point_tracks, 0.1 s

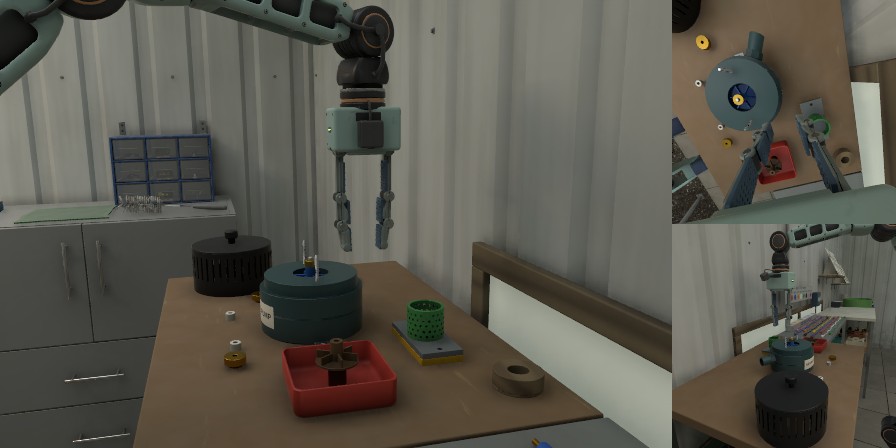R 41 15 824, 2 98 19, 98 -6 20, 41. Camera 326, -2 -98 -19
0: (362.1, 150.8, 0.802)
1: (342.4, 234.6, 0.818)
2: (382.8, 232.2, 0.830)

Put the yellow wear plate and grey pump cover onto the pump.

0: (394.9, 161.4, 0.781)
1: (362.0, 248.0, 0.794)
2: (426.4, 243.7, 0.813)
